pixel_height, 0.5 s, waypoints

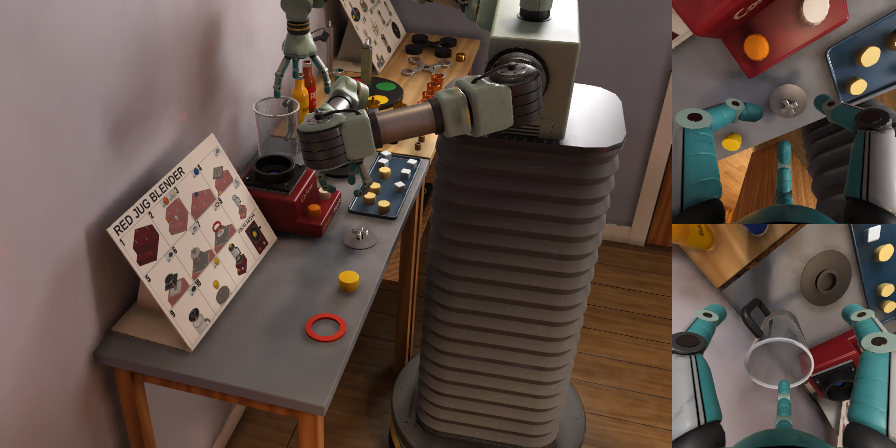R -97 854 1935, 0 100 0, 20 0 -98, 138, tips 0 -77 147, 67 39 147, -67 39 147. L 24 952 1558, -1 100 0, 27 0 96, 60, tips 0 46 147, 29 -17 135, -29 -17 135. Base. Camera 1084, 0 56 83, 100 0 0

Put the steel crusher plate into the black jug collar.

R299084229500500500501t500500500i500500500m500500500 L359210082500500499490t500489491i499501498m501501497 B500500500
